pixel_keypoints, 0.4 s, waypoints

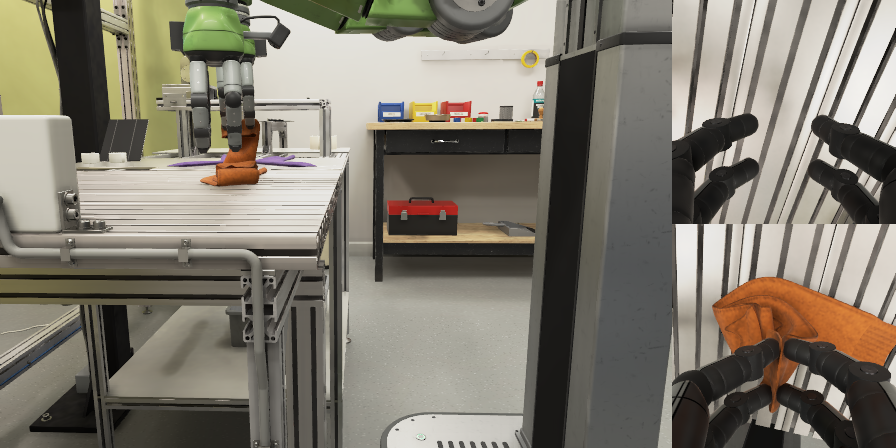R -159 -166 839, 5 99 11, -18 -10 98, 0, tips 19 -9 146, 18 7 146, -18 1 145, -18 -16 145. L -143 -104 631, 1 98 19, 21 19 -96, 37, tips 19 26 146, 18 -26 147, -18 -26 146, -18 27 146. Base. Camera 891, -1 -98 -19

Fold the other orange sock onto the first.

R392270464400384459398385453t499511495i500485493m500489494r500511496 L351202432350366428364365436t500500500i500500500m500500500r500500500 B500500500
